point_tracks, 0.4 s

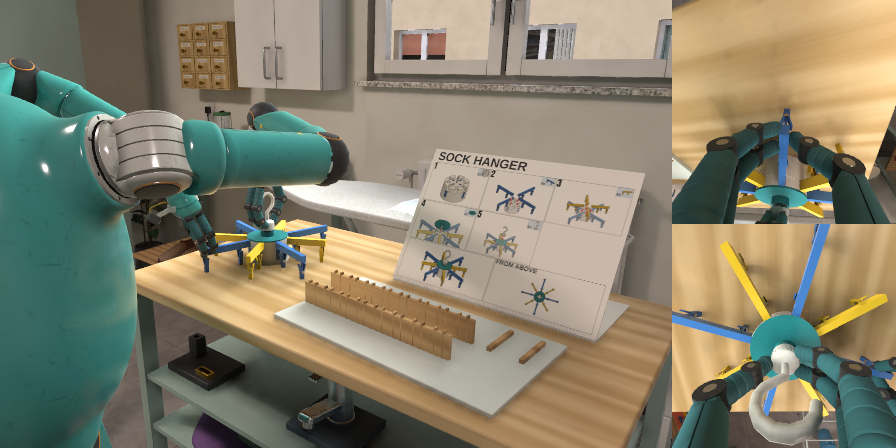R -160 -10 1290, -1 96 29, -59 23 -77, 21, tips 0 -20 145, 12 19 146, -12 18 146. L -287 54 1215, 32 86 40, -57 -16 81, 6, tips 0 12 145, 12 -11 146, -12 -11 146. Base. Camera 453, 0 -96 -28
0: (264.9, 168.1, 1.255)
1: (272.5, 216.8, 1.306)
2: (260.4, 220.7, 1.274)
3: (0.000, -0.020, 0.145)
4: (0.012, 0.019, 0.146)
5: (-0.012, 0.018, 0.146)
10: (181.1, 199.8, 1.168)
11: (202.3, 246.5, 1.226)
12: (206.6, 248.8, 1.205)
13: (0.000, 0.012, 0.145)
14: (0.012, -0.011, 0.146)
15: (-0.012, -0.011, 0.146)
base: (0.000, 0.000, 0.000)

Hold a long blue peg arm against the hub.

0: (266.0, 169.0, 1.255)
1: (273.0, 219.6, 1.291)
2: (261.5, 219.6, 1.290)
3: (0.000, 0.004, 0.135)
4: (0.012, -0.001, 0.139)
5: (-0.012, 0.000, 0.138)
10: (181.1, 199.8, 1.168)
11: (202.8, 246.7, 1.224)
12: (206.2, 248.6, 1.207)
13: (0.000, 0.005, 0.142)
14: (0.012, -0.006, 0.144)
15: (-0.012, -0.004, 0.143)
